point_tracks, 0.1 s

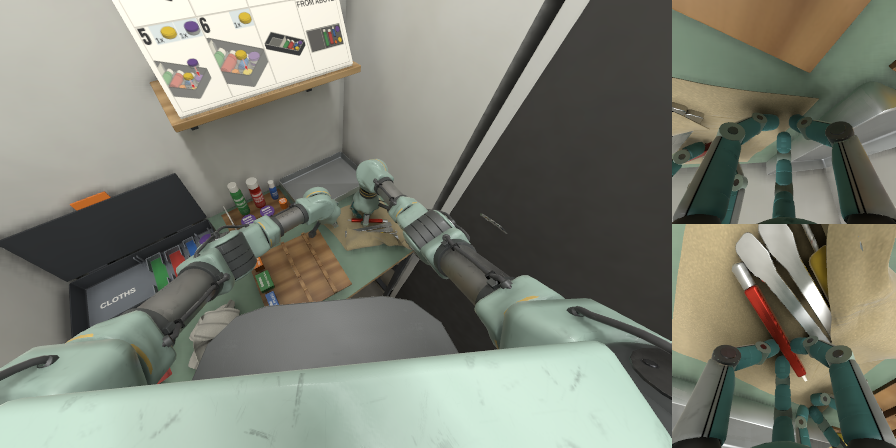R 102 -21 886, -2 54 84, -84 44 -30, 14, tips 0 -14 145, 15 8 146, -12 5 144. L -19 -31 890, 13 11 99, -99 0 13, 14, tips 0 15 146, 13 -8 147, -13 -7 147. Base. Head -5 55. Camera 1532, 0 -57 -82
0: (366.0, 197.3, 0.785)
1: (365.4, 215.4, 0.892)
2: (358.2, 219.3, 0.881)
3: (0.000, -0.014, 0.145)
4: (0.015, 0.008, 0.146)
5: (-0.012, 0.005, 0.144)
10: (324.6, 209.8, 0.772)
11: (325.7, 215.0, 0.893)
12: (334.5, 214.9, 0.888)
13: (0.000, 0.015, 0.146)
14: (0.013, -0.008, 0.147)
15: (-0.013, -0.007, 0.147)
base: (0.000, 0.000, 0.000)
head: (-0.087, 0.959)

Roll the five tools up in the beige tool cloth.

0: (364.6, 198.2, 0.785)
1: (362.6, 216.9, 0.889)
2: (358.4, 219.4, 0.883)
3: (0.000, -0.011, 0.143)
4: (0.004, 0.001, 0.140)
5: (-0.005, 0.007, 0.142)
10: (324.0, 210.6, 0.775)
11: (324.3, 215.7, 0.896)
12: (334.3, 215.7, 0.891)
13: (0.000, 0.015, 0.147)
14: (0.021, -0.006, 0.150)
15: (-0.014, -0.007, 0.146)
